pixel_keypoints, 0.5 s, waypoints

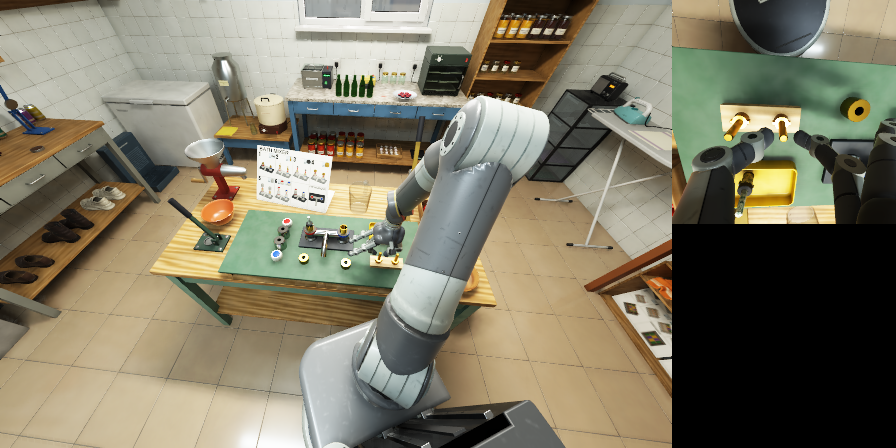R 182 114 911, -8 65 76, -99 -12 0, 26, tips 0 -26 176, 30 122 159, 0 23 178, -30 125 157. Base. Head -19 49. Camera 896, 0 -66 -76

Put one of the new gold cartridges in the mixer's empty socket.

R551515508547543507539541507t500502500i500503497m500498500r500499501 B500500500 E500500
